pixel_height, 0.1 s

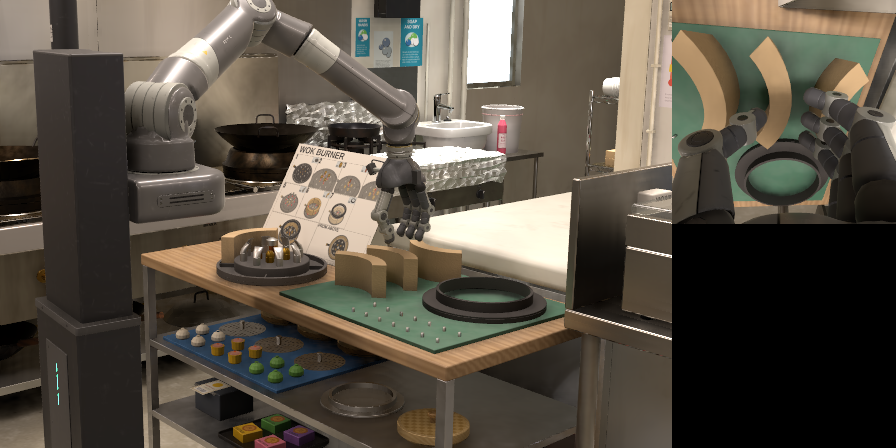R 152 503 2264, 3 100 3, 77 -4 64, 41, tips 0 -33 176, 30 31 178, 0 31 178, -30 32 178. Camera 632, 0 21 98, 100 -1 0

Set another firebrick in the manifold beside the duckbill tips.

R398236117499501501499t500499500i500501500m500500500r500500500
